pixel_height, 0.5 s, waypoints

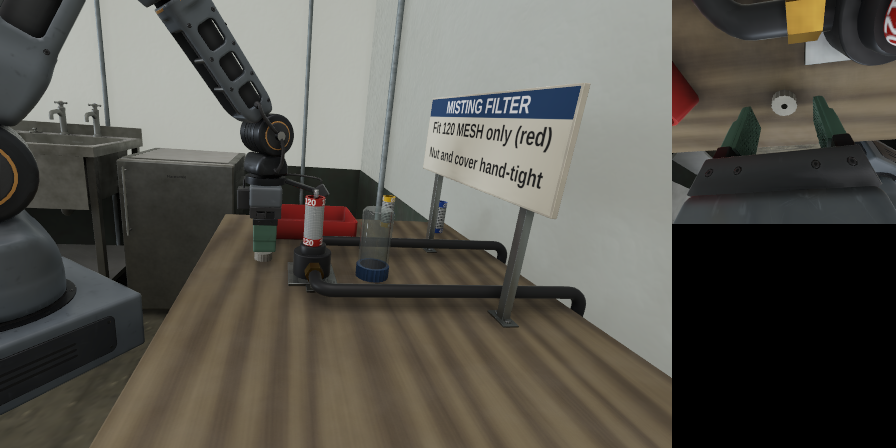R -117 224 649, 0 100 0, 21 0 -98, 66. Base. Camera 264, 2 28 96, 100 -8 0

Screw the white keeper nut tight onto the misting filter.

R262250016500500500455 B500500500
